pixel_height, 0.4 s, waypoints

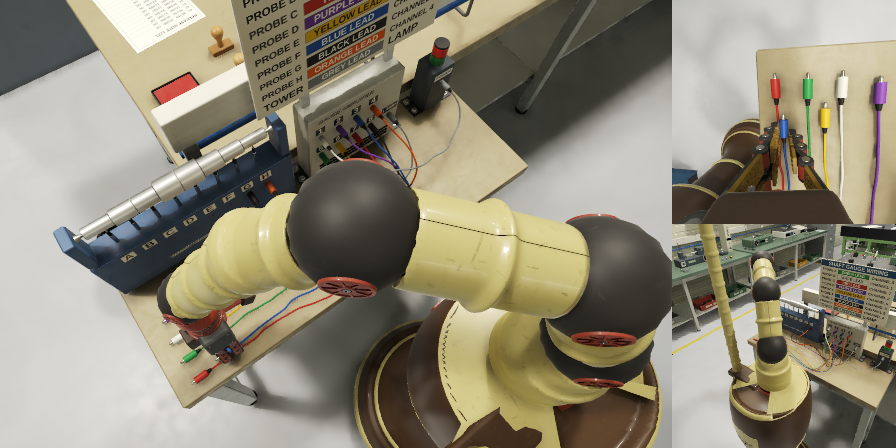R -201 964 145, 5 99 -12, -60 13 79, 12. Camera 986, 2 92 40, 100 -2 0

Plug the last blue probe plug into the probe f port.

R225342048501509500488
